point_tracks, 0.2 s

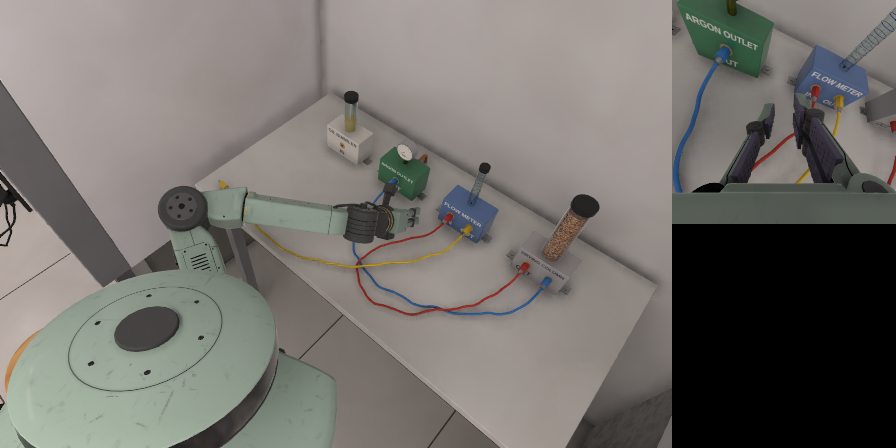R 187 -24 1169, 55 -10 83, 83 19 -53, 24. Base. Camera 1026, 0 -59 -80
0: (386.3, 218.0, 1.069)
1: (399.8, 212.3, 1.180)
2: (415.3, 215.4, 1.157)
base: (0.000, 0.000, 0.000)

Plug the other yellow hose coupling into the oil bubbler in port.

0: (365.1, 215.9, 1.069)
1: (375.0, 208.0, 1.184)
2: (390.9, 209.1, 1.165)
